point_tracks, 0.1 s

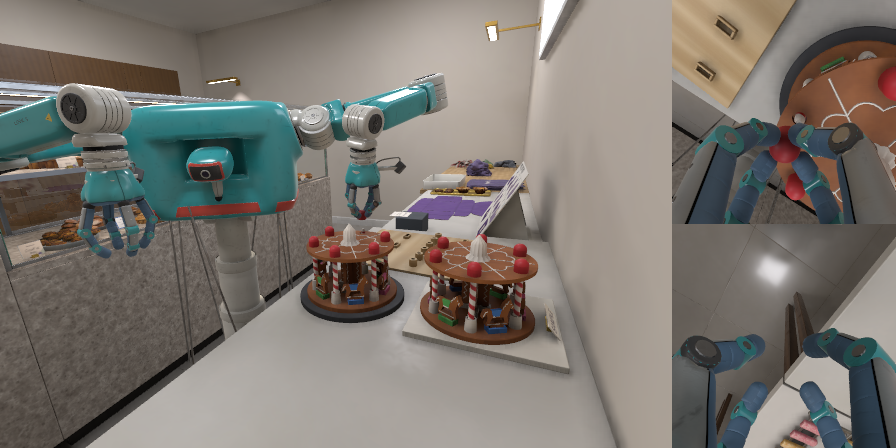R -351 36 549, 3 96 26, 78 14 -61, 40, tips 0 -27 123, 27 0 123, 0 26 123, -27 0 123. L 66 -32 813, 4 88 47, 77 28 -58, 17, tips 0 14 123, 13 0 123, 0 -17 123, -17 0 122. Base. Camera 1224, -5 -96 -27
0: (108.2, 172.1, 0.518)
1: (116.8, 241.6, 0.568)
2: (130.9, 248.2, 0.531)
3: (0.000, -0.027, 0.123)
4: (0.027, 0.000, 0.123)
5: (0.000, 0.026, 0.123)
6: (-0.027, 0.000, 0.123)
10: (361.9, 162.9, 0.756)
11: (367.9, 212.1, 0.802)
12: (355.7, 208.2, 0.823)
13: (0.000, 0.014, 0.123)
14: (0.013, 0.000, 0.123)
15: (0.000, -0.017, 0.123)
16: (-0.017, 0.000, 0.122)
base: (0.000, 0.000, 0.000)

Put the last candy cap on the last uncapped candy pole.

0: (108.3, 172.0, 0.517)
1: (116.9, 241.5, 0.567)
2: (130.9, 248.1, 0.531)
4: (0.028, 0.000, 0.123)
6: (-0.027, 0.000, 0.124)
10: (363.3, 168.4, 0.754)
11: (366.7, 216.7, 0.804)
12: (359.3, 214.3, 0.817)
13: (0.000, 0.006, 0.119)
14: (0.000, -0.001, 0.117)
15: (-0.001, -0.003, 0.117)
16: (-0.005, -0.001, 0.116)
